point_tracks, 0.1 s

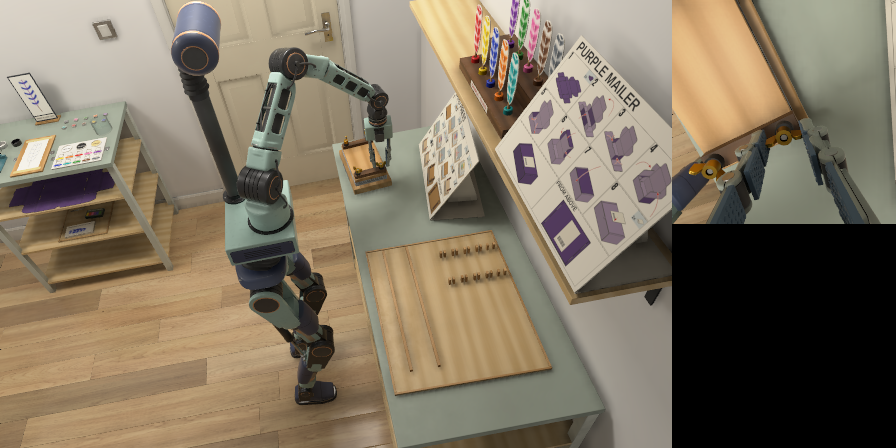R 167 -235 1942, 12 67 73, 99 -10 -6, 36. Base. Camera 1399, -12 -67 -73
0: (377.9, 134.3, 1.854)
1: (372.2, 160.8, 1.944)
2: (387.3, 159.1, 1.940)
base: (0.000, 0.000, 0.000)

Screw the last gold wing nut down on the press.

0: (377.8, 134.0, 1.856)
1: (373.7, 160.3, 1.945)
2: (386.2, 158.9, 1.942)
